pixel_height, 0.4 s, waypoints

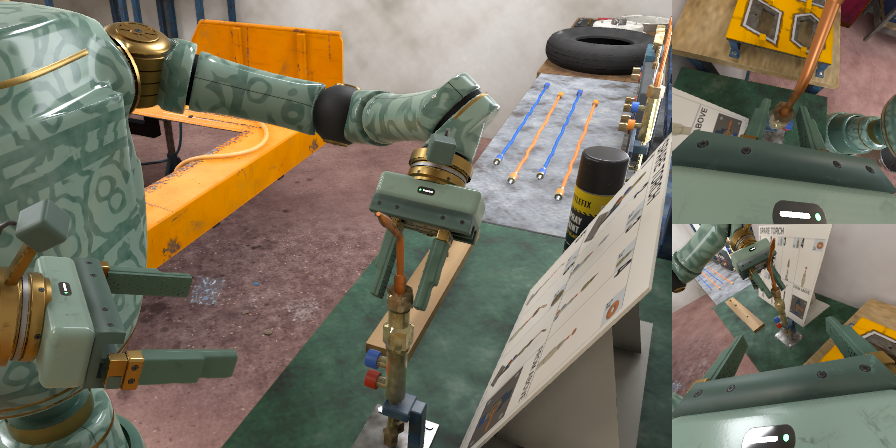R -120 316 413, 82 37 44, 47 0 -88, 110. L 64 373 534, -33 72 -61, -89 -2 46, 37. Base. Camera 602, 0 48 88, 100 1 0

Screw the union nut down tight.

R194320286500500500500 L398289232500406499500 B500500500
